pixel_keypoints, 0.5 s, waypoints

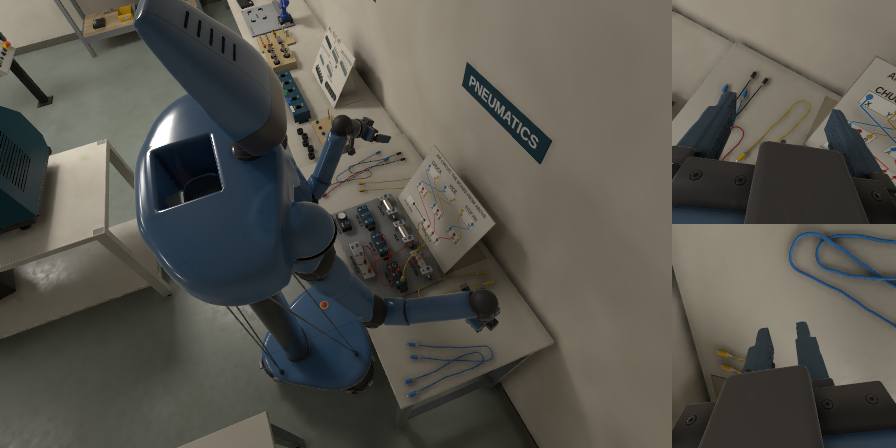R 476 323 1189, 31 47 82, -76 64 -8, 26. L 167 -361 1448, 65 -8 76, 64 59 -49, 94. Base. Camera 2134, -10 -57 -82

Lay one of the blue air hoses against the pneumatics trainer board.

R669664510665681506652683511 L523358500 B500500500
